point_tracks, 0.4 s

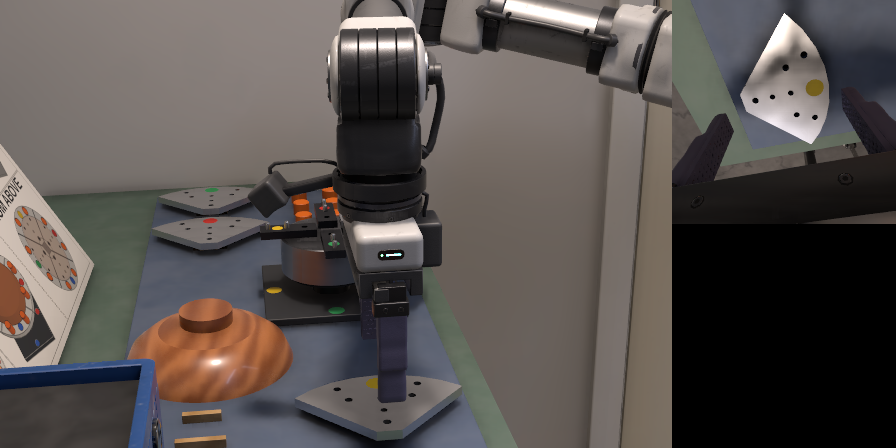R 37 102 805, 3 94 35, -10 -34 93, 95. Camera 446, -3 -94 -35
0: (378.9, 209.4, 0.763)
1: (391.9, 387.9, 0.751)
2: (371.7, 320.5, 0.859)

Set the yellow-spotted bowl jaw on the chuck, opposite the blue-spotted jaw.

0: (378.8, 248.5, 0.775)
1: (390.6, 424.7, 0.764)
2: (371.0, 352.9, 0.871)
